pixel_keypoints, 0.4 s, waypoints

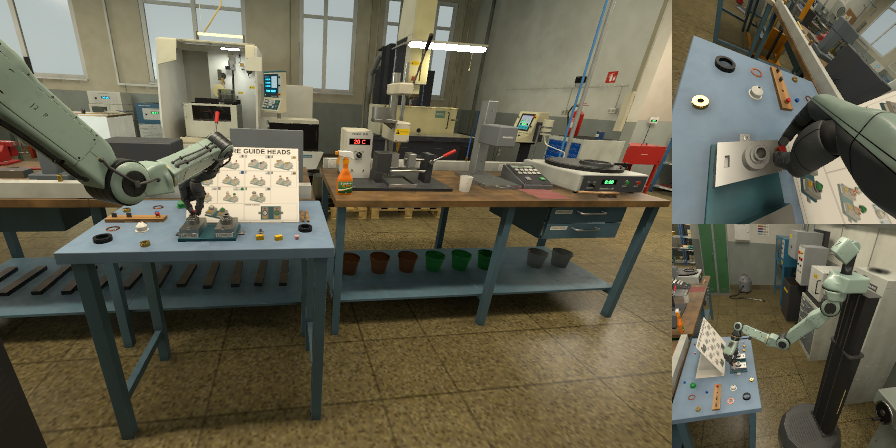R -494 -49 1107, -5 93 37, -88 -21 42, 1, tips 20 42 148, 22 71 149, 8 53 78, -13 50 69. Base. Camera 1320, 5 -93 -37

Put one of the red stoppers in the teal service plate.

R355427500360479502358478498t501504499i501496499m500499500r500500500
